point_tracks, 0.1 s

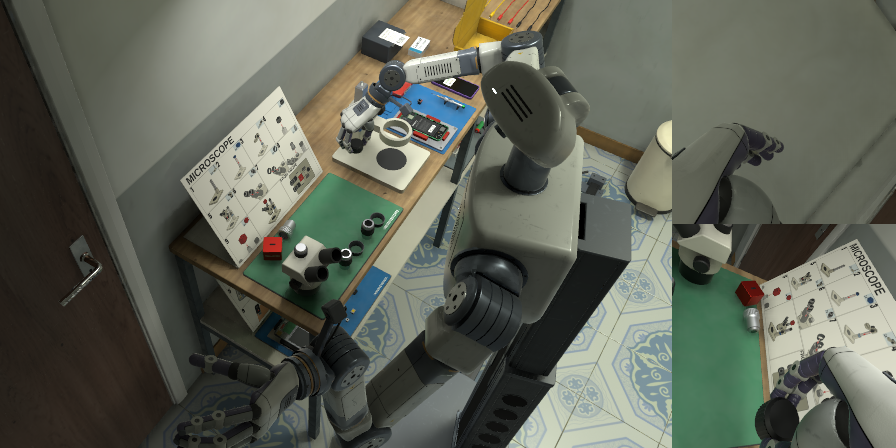R 54 -219 1757, -5 60 80, -89 35 -31, 31, tips 15 22 124, 25 68 125, 6 69 125, -10 43 56, -22 42 51. L -177 211 789, -98 -13 -17, -7 -53 84, 96, tips 15 12 123, 21 -106 124, 4 -106 125, -13 -107 122, -28 -104 102. Base. Camera 2241, 4 -61 -79
0: (358.0, 111.5, 1.661)
1: (362.8, 140.6, 1.765)
2: (346.5, 146.4, 1.749)
3: (0.015, 0.022, 0.124)
4: (0.025, 0.068, 0.125)
5: (0.006, 0.069, 0.125)
6: (-0.010, 0.043, 0.056)
7: (-0.022, 0.042, 0.051)
10: (287.8, 401.2, 0.810)
11: (197.1, 359.7, 0.838)
12: (186.2, 431.0, 0.741)
13: (0.015, 0.012, 0.123)
14: (0.021, -0.106, 0.124)
15: (0.004, -0.106, 0.125)
16: (-0.013, -0.107, 0.122)
17: (-0.028, -0.104, 0.102)
base: (0.000, 0.000, 0.000)

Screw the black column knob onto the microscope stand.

0: (360.6, 88.7, 1.659)
1: (362.2, 119.6, 1.762)
2: (351.8, 124.9, 1.747)
3: (0.018, 0.050, 0.115)
4: (0.022, 0.052, 0.121)
5: (0.006, 0.054, 0.120)
7: (-0.021, 0.042, 0.051)
10: (287.9, 400.9, 0.810)
11: (197.2, 359.4, 0.838)
12: (186.3, 430.7, 0.741)
